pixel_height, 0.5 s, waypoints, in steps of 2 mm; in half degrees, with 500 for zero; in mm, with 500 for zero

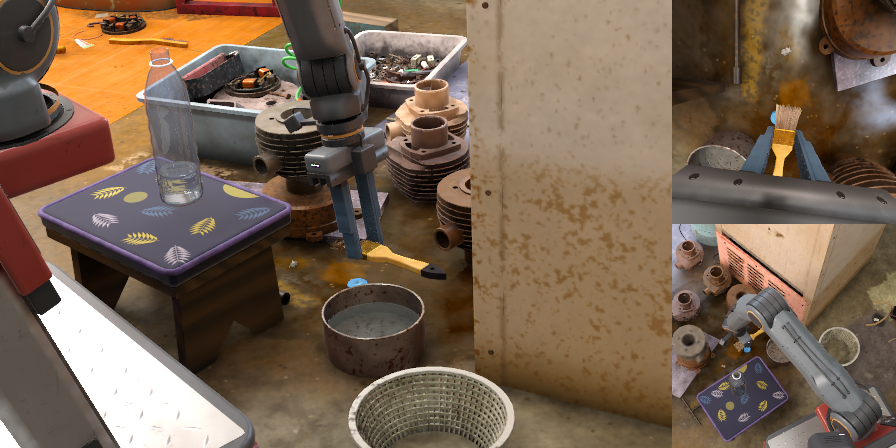R -21 822 1481, 11 99 -13, 67 2 74, 38. Camera 898, -4 47 88, 100 8 0

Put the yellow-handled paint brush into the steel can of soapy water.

R367247057474559491490
